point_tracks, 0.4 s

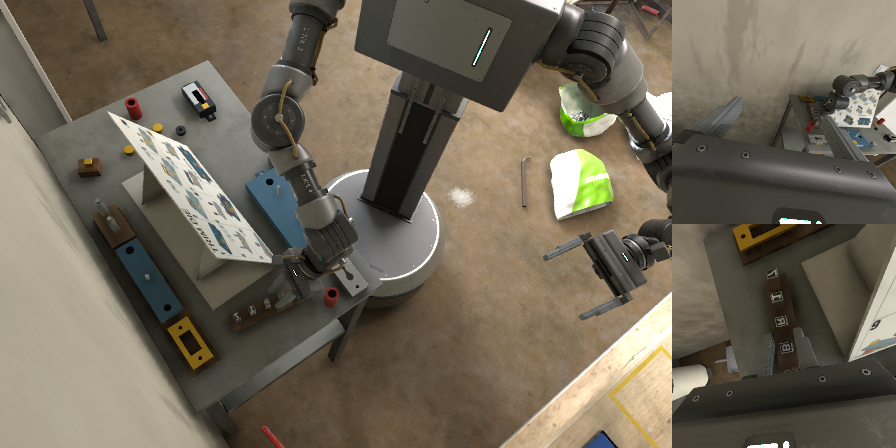R -133 165 1217, -58 58 57, -47 -81 35, 28. L 423 110 973, -91 40 -9, -41 -86 31, 110. Base. Camera 1231, 9 -44 -90
0: (305.8, 267.3, 1.149)
1: (281.2, 304.5, 1.209)
2: (272.2, 286.5, 1.225)
10: (624.6, 256.6, 0.984)
11: (548.5, 252.4, 0.994)
12: (587.6, 316.2, 0.953)
base: (0.000, 0.000, 0.000)

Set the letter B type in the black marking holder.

0: (305.4, 269.2, 1.159)
1: (281.0, 306.1, 1.219)
2: (272.1, 288.3, 1.236)
10: (624.5, 256.5, 0.984)
11: (548.4, 252.3, 0.994)
12: (587.5, 316.1, 0.953)
